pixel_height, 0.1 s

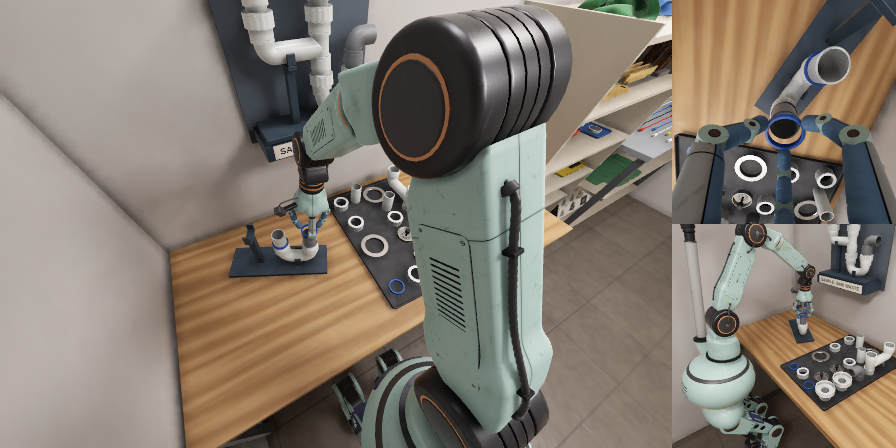R -76 531 417, -11 99 -7, -17 5 98, 44, tips 0 -29 147, 26 16 146, -27 16 147. Base. Camera 708, 0 78 63, 100 0 0

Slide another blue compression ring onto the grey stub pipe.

R308229172500500500485t500504499i496497499m504497499 B500500500
